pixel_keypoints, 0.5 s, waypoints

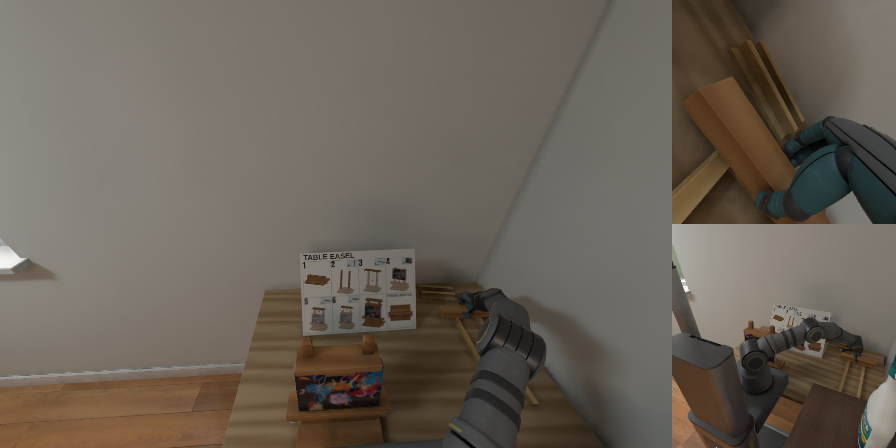R 506 334 872, 20 82 54, -5 -54 84, 31, tips 13 16 104, 17 59 105, 3 60 105. Base. Camera 782, 0 -85 -53

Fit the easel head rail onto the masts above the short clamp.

R630588454629626464624614451t502520495i500486497m500492498 B500500500
